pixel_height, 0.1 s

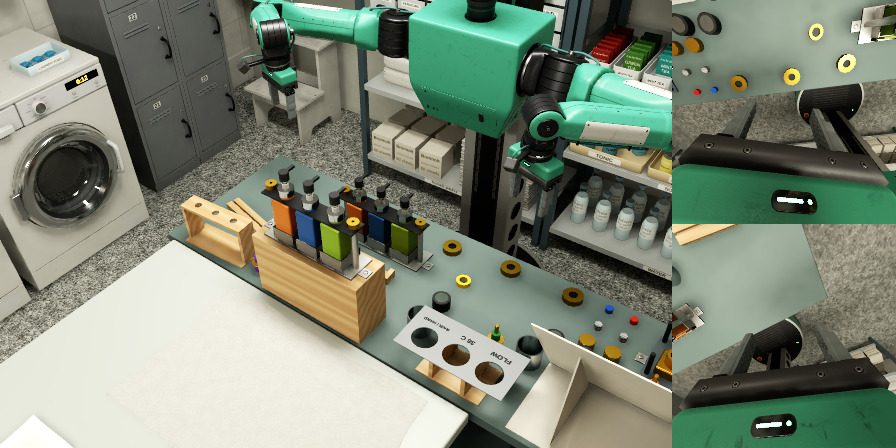R -206 930 1582, 0 100 -1, -54 1 84, 80. L 349 927 1128, -1 100 1, -55 -1 84, 72. Base. Camera 1162, -5 65 76, 100 7 0

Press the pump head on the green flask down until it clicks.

R282106232 L528201232499500499509 B500500500
